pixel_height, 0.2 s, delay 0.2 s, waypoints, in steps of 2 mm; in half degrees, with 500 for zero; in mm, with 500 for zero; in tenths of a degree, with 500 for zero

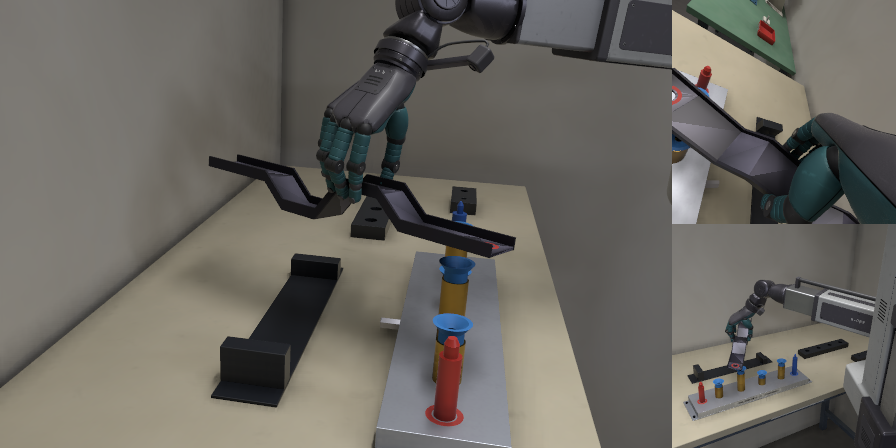R 46 206 773, -2 99 10, -66 6 -75, 48, tips 15 14 122, 21 77 123, 4 78 123, -12 78 119, -28 73 107. Base. Camera 1214, 1 32 95, 100 -4 0

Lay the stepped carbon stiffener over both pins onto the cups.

R374185504500520499485t500530491i500482497m500490498r500495500l500500500 B500500500
